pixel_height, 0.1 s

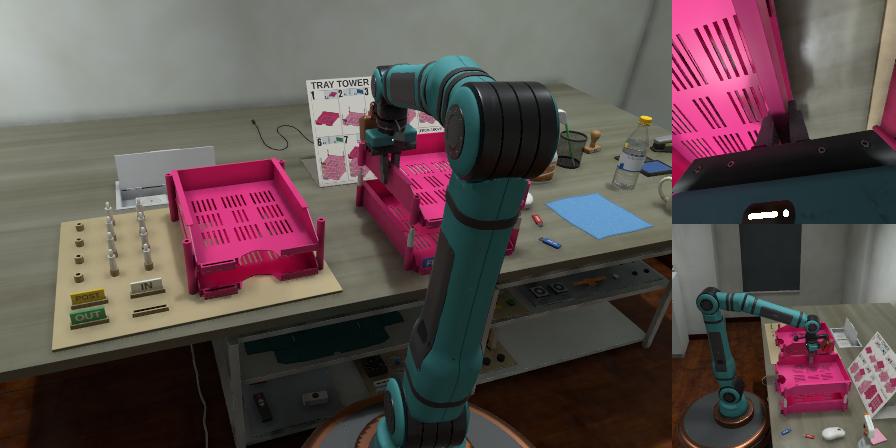R 149 587 1188, 5 100 1, -94 5 -34, 14. Camera 734, 2 52 85, 100 -4 0

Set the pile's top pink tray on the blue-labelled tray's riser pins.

R388177146500500499486
